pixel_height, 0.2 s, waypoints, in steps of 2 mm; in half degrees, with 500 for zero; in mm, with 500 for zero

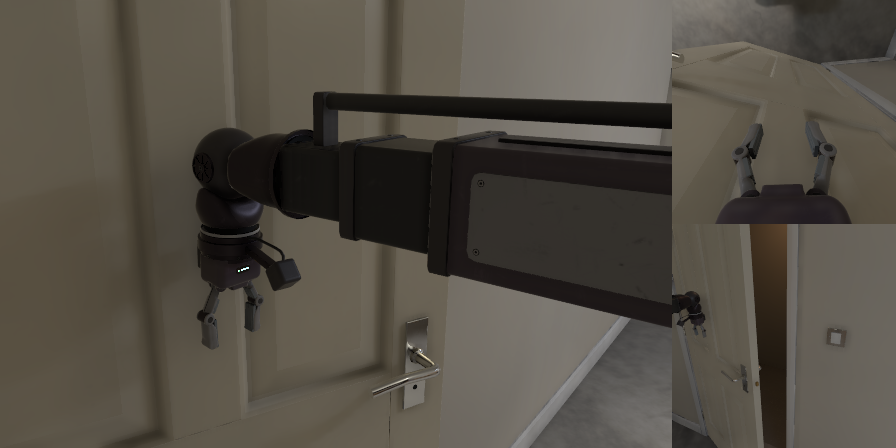R -119 289 583, -4 100 3, -67 0 -74, 48. Camera 1444, 0 27 96, 100 0 0

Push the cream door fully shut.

R270322579506504506460
